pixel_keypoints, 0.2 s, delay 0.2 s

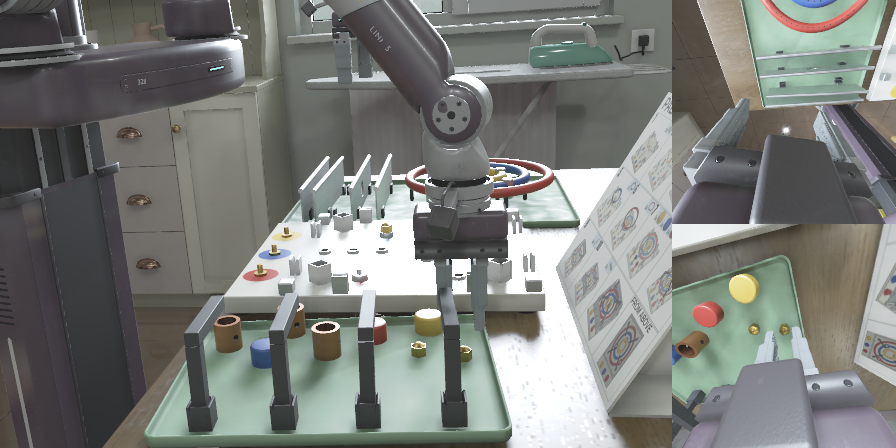R 137 99 807, 7 96 28, 99 -3 -16, 24. L 39 -297 1481, 6 96 28, -41 28 -87, 94. Base. Camera 383, -7 -96 -28

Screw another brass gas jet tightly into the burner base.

R623499508605656507646656507 L515183500507281500529272500 B500500500
